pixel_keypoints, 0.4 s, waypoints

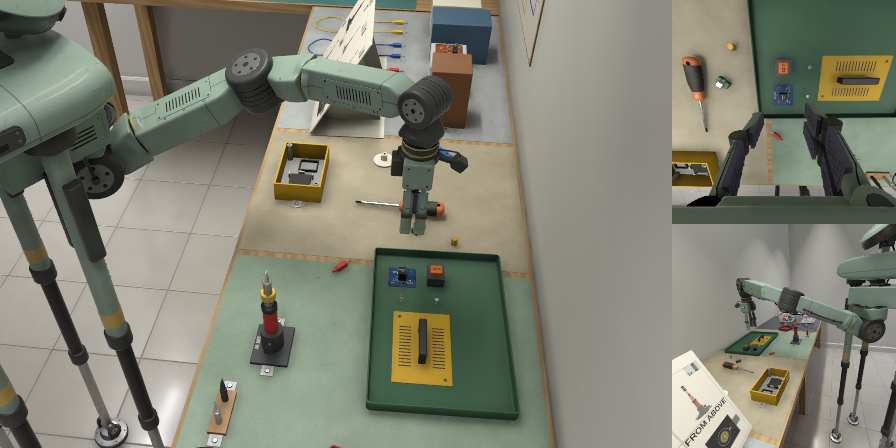R 144 -18 1293, -1 74 67, -9 67 -74, 52. Base. Camera 1038, 0 -74 -67

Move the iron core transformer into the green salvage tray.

done
